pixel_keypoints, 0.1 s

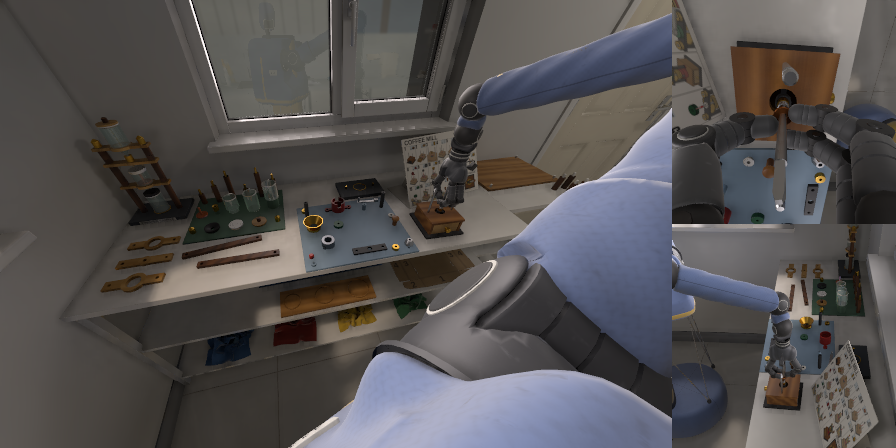R 408 -85 865, 0 76 65, 17 64 -75, 6, tips 0 -17 159, 15 14 160, -15 8 159. Base. Camera 628, 0 -75 -66

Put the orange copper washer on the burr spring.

R613426504602466499604470509t500502499i500495497m500500500 B500500500
